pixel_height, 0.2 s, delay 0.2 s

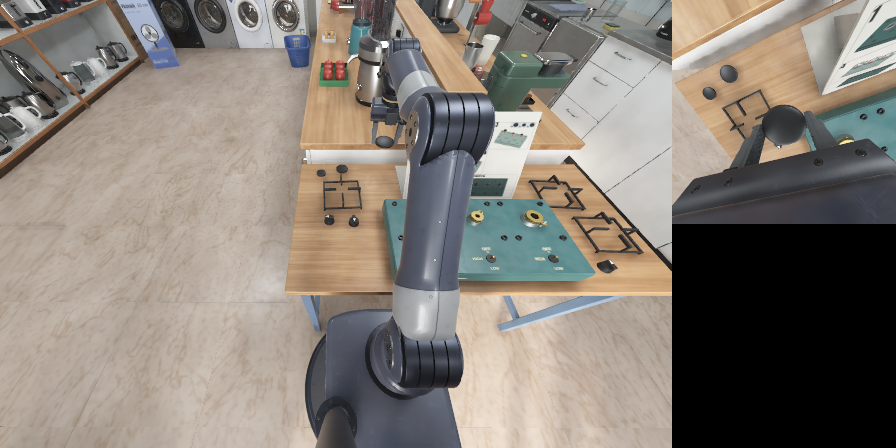R 155 430 628, 0 100 1, 100 1 -10, 59. Base. Head 0 55. Camera 655, 0 82 57, 100 0 0

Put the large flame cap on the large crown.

R383156227499506500490 B500500500 E500500
